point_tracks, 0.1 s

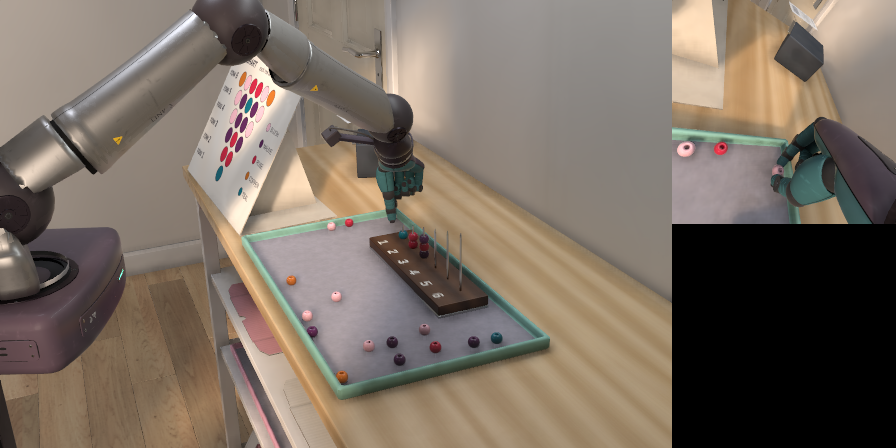R 102 -21 1500, 5 92 39, 19 -39 90, 2, tips 14 35 124, 16 60 126, 6 44 70, -10 40 62, -21 39 55. Camera 598, -5 -92 -39
0: (389.6, 147.4, 1.453)
1: (390.7, 213.5, 1.490)
2: (392.3, 208.8, 1.510)
3: (0.014, 0.035, 0.124)
4: (0.016, 0.060, 0.126)
5: (0.006, 0.044, 0.070)
6: (-0.010, 0.040, 0.062)
7: (-0.021, 0.039, 0.055)

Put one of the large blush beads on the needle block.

0: (397.3, 138.1, 1.400)
1: (397.8, 206.7, 1.437)
2: (400.0, 202.5, 1.455)
3: (0.016, 0.044, 0.122)
4: (0.017, 0.051, 0.123)
5: (0.006, 0.044, 0.067)
6: (-0.010, 0.040, 0.059)
7: (-0.020, 0.040, 0.054)
